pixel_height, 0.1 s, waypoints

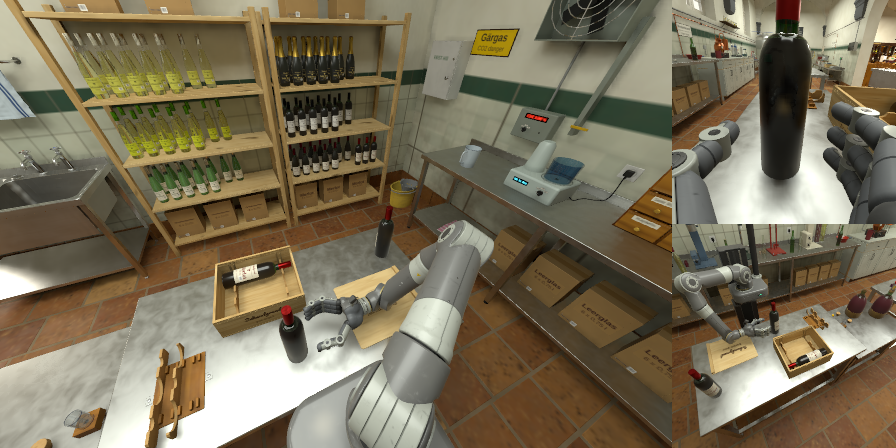R -68 771 363, -91 3 -41, -41 1 91, 102, tips 0 -64 176, 30 61 178, 0 61 178, -30 62 179. Base. Camera 891, 0 64 77, 100 0 0

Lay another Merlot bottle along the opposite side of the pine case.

R315327121499500499501t500500501i500500500m500501500r500500500 B500500500
